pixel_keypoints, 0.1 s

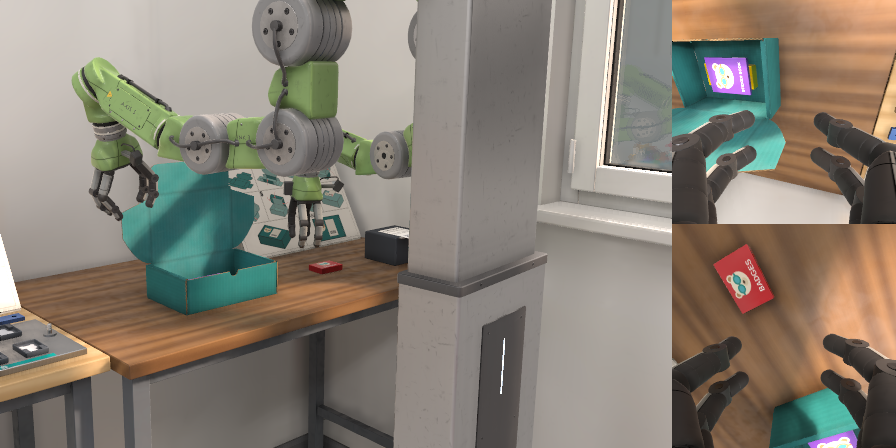R -75 30 1878, -4 97 24, 30 24 -92, 71, tips 18 -45 146, 18 43 147, -18 43 146, -18 -43 147. L -411 -38 1565, 10 87 48, -74 39 -55, 51, tips 18 34 146, 18 -34 146, -18 -34 147, -18 34 147. Base. Camera 1324, 2 -98 -21

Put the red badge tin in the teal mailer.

R483449524473514519491527528t500501500i500501500m500500500r500499500 L280388500277481499310459501t500500500i500500500m500500500r500500500 B500500500
